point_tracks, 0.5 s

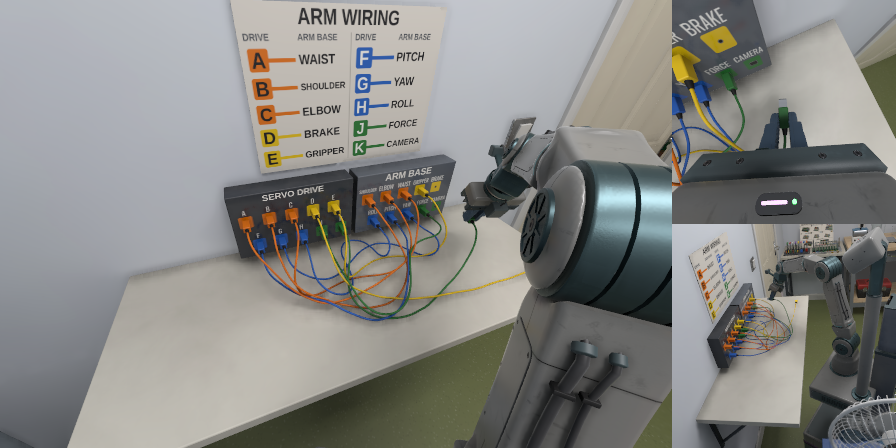R 343 -20 667, 0 43 90, 100 -1 1, 13. Base. Head 6 36. Camera 464, 0 -81 -58
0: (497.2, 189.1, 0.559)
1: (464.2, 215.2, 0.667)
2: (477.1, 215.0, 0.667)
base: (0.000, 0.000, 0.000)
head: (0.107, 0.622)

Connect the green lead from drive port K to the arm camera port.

0: (477.0, 185.8, 0.619)
1: (445.4, 211.3, 0.721)
2: (452.4, 209.7, 0.728)
